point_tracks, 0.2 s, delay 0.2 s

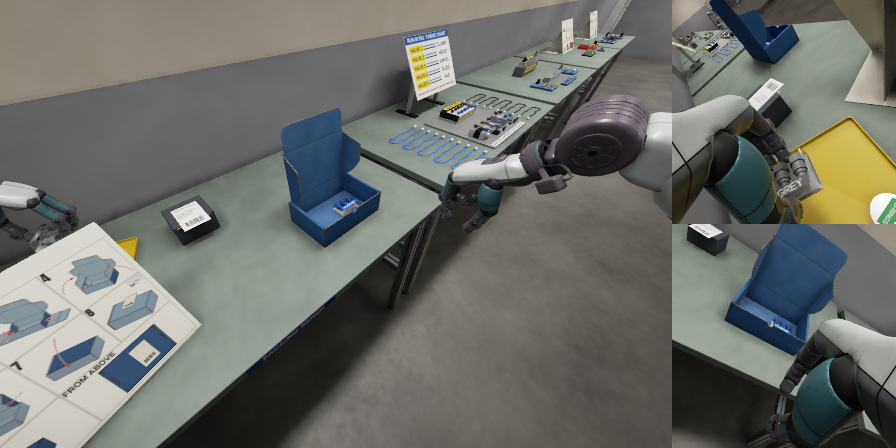R 267 -12 550, 0 72 69, -60 -55 58, 16, tips 21 33 153, 23 83 155, 9 55 93. L -703 21 617, 0 71 70, -92 29 -28, 46, tips 21 -24 153, 30 -89 155, 6 -91 155. Base. Camera 585, 0 -72 -70
0: (479.4, 169.4, 0.467)
1: (465.1, 221.8, 0.539)
2: (450.6, 213.0, 0.560)
3: (0.021, 0.033, 0.153)
4: (0.023, 0.083, 0.155)
5: (0.009, 0.055, 0.093)
10: (1.4, 192.8, 0.533)
11: (30.3, 235.8, 0.608)
12: (63.6, 227.9, 0.626)
13: (0.021, -0.024, 0.153)
14: (0.030, -0.089, 0.155)
15: (0.006, -0.091, 0.155)
base: (0.000, 0.000, 0.000)

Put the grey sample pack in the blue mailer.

0: (479.4, 169.3, 0.466)
1: (465.1, 221.7, 0.539)
2: (450.6, 212.9, 0.560)
3: (0.022, 0.033, 0.153)
5: (0.009, 0.054, 0.092)
10: (7.0, 191.1, 0.533)
11: (39.0, 233.6, 0.610)
12: (64.8, 227.2, 0.625)
13: (0.022, -0.033, 0.152)
14: (0.030, -0.083, 0.154)
15: (0.006, -0.087, 0.154)
